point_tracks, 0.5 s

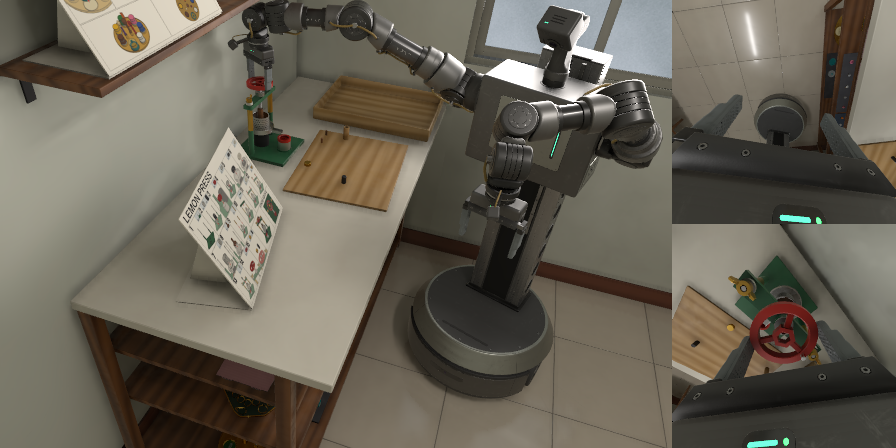R -252 -473 1787, -5 78 62, -64 -50 58, 87. L 340 37 1218, -5 78 62, -79 -41 46, 110. Base. Camera 1001, 5 -78 -62
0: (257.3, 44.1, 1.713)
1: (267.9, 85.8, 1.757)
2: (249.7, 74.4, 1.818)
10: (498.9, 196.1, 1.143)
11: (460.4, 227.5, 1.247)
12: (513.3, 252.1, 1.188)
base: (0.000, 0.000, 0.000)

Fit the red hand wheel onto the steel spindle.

0: (257.6, 49.9, 1.724)
1: (267.2, 90.6, 1.771)
2: (250.7, 80.2, 1.827)
10: (498.9, 196.3, 1.143)
11: (460.3, 227.6, 1.247)
12: (513.2, 252.3, 1.188)
